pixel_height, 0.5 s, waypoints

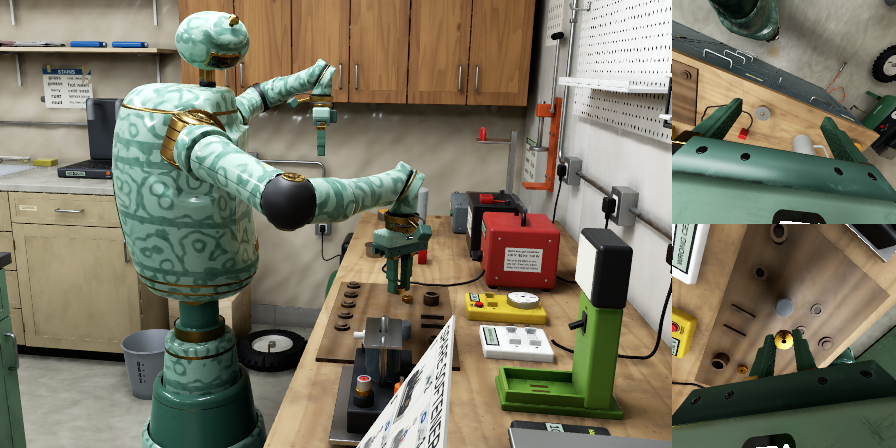R 134 431 1214, 0 100 0, -79 0 -61, 24. L -41 232 1830, 0 100 0, -4 0 100, 110. Base. Camera 542, 0 24 97, 100 -1 0

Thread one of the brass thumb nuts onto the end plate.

R395282140500456500490 L320148310 B500500500
